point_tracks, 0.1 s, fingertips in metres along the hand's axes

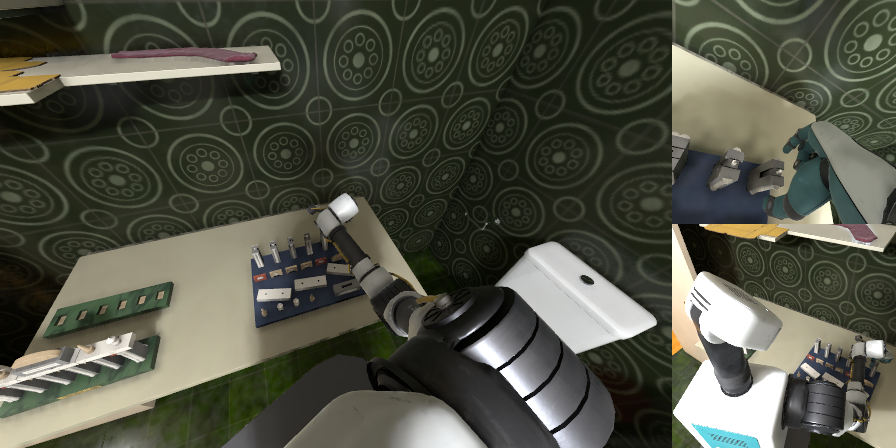R 13 12 888, 0 70 72, 2 -72 70, 42, tips 15 7 125, 15 84 125, 6 44 75, -10 40 66, -21 39 60. Base. Head -38 46. Camera 764, 0 -69 -72
0: (338.4, 203.0, 0.802)
1: (338.1, 231.8, 0.867)
2: (338.3, 220.4, 0.910)
3 thumb: (0.015, 0.007, 0.125)
4 index: (0.015, 0.084, 0.125)
5 middle: (0.006, 0.044, 0.075)
6 ring: (-0.010, 0.040, 0.066)
7 little: (-0.021, 0.039, 0.060)
base: (0.000, 0.000, 0.000)
head: (-0.664, 0.800)

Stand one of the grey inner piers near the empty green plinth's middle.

0: (338.4, 206.0, 0.813)
1: (338.1, 233.4, 0.880)
2: (338.3, 223.6, 0.917)
3 thumb: (0.015, 0.014, 0.125)
4 index: (0.015, 0.080, 0.126)
5 middle: (0.006, 0.043, 0.075)
7 little: (-0.021, 0.040, 0.061)
